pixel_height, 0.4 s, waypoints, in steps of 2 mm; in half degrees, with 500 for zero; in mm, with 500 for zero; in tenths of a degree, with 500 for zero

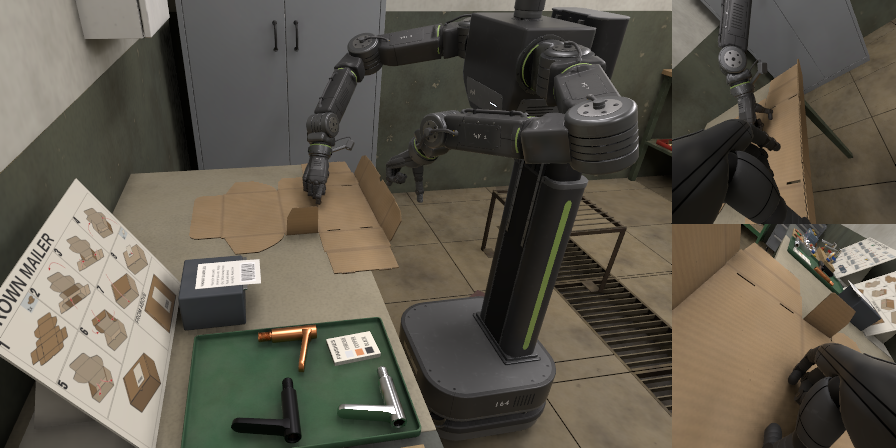R -30 597 1145, 0 100 1, -15 1 -99, 29, tips 13 11 91, 13 67 91, 5 37 62, -9 34 55, -18 32 50. L 165 480 978, -1 100 0, 60 1 -80, 61, tips 13 11 103, 12 -89 104, 5 -37 62, -8 -34 56, -17 -33 50. Base. Camera 1398, 1 51 86, 100 -2 0

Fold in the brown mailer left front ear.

R321203394502499499509t499496499i499511504m500500500r500500500l500500500 L423220432499528499499t500500500i500501500m500500499r500499500l500500500 B500500500
